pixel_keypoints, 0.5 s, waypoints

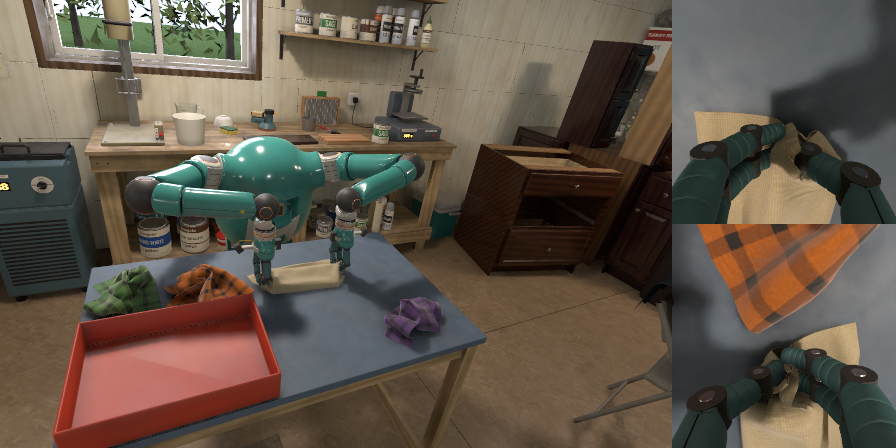R -212 162 1074, -12 88 46, -41 -47 78, 0, tips 0 -5 142, 12 6 144, -12 10 145. L 10 136 1176, -11 88 47, 40 47 -79, 0, tips 0 5 142, 12 -7 144, -12 -8 145. Base. Camera 689, 11 -88 -46

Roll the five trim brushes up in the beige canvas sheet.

R428521493t500516491i500489495m500486494 L508506493505559493501553493t500485492i500513494m500513494 B500500500
